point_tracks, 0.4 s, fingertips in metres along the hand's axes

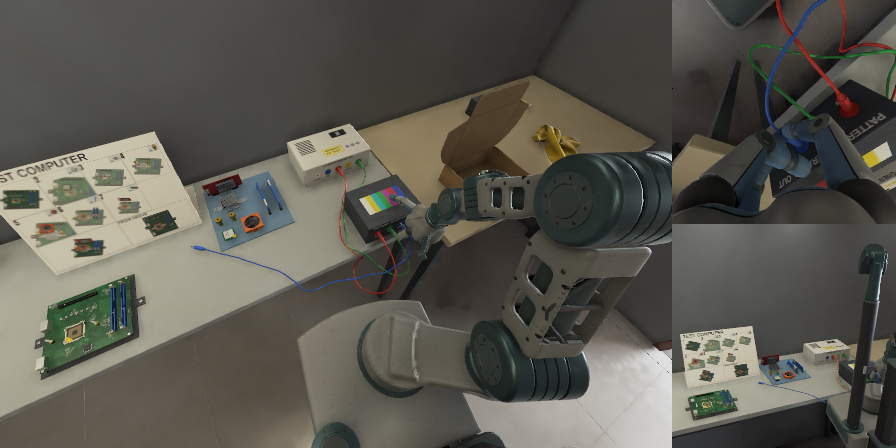R 224 28 808, -15 27 95, -41 -89 19, 74, tips 0 28 121, 10 0 154, 0 121 139, -10 0 155. Base. Camera 731, 0 -57 -82
0: (427.0, 221.5, 0.694)
1: (415.2, 246.2, 0.799)
2: (401.0, 218.5, 0.817)
3 thumb: (0.000, 0.028, 0.121)
4 index: (0.010, 0.000, 0.154)
5 middle: (0.000, 0.121, 0.139)
6 ring: (-0.010, 0.000, 0.155)
base: (0.000, 0.000, 0.000)

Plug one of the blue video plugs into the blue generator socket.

0: (424.8, 218.6, 0.698)
1: (413.2, 243.4, 0.804)
2: (399.2, 215.8, 0.821)
4 index: (-0.005, 0.000, 0.144)
5 middle: (0.000, 0.122, 0.139)
6 ring: (0.005, 0.000, 0.145)
